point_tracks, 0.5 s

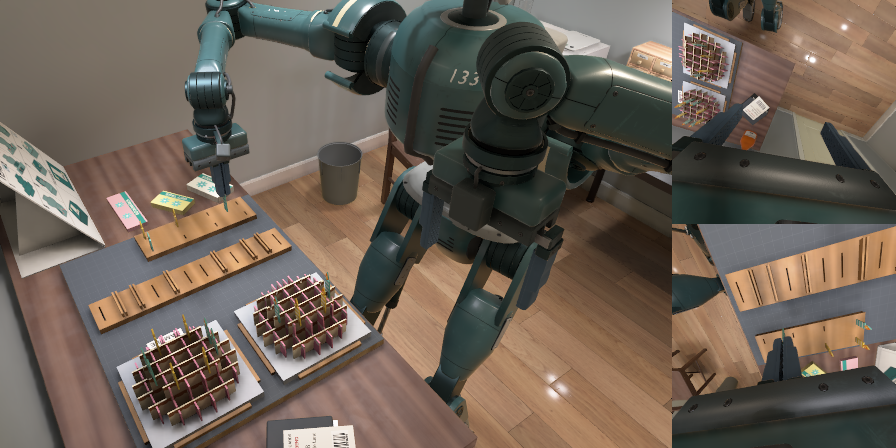R -223 -70 1071, 0 77 64, -83 36 -44, 2. L 144 41 559, 0 77 64, 69 47 -56, 110. Base. Camera 771, 0 -77 -64
0: (213.4, 134.2, 0.994)
1: (226.9, 185.8, 1.075)
2: (216.8, 189.4, 1.066)
10: (497.8, 165.1, 0.483)
11: (531.2, 297.0, 0.523)
12: (425.7, 232.7, 0.596)
base: (0.000, 0.000, 0.000)

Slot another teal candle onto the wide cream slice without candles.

0: (252.9, 156.2, 0.921)
1: (263.8, 209.9, 1.001)
2: (254.2, 213.7, 0.993)
10: (498.0, 165.6, 0.483)
11: (531.3, 297.4, 0.523)
12: (425.8, 233.1, 0.596)
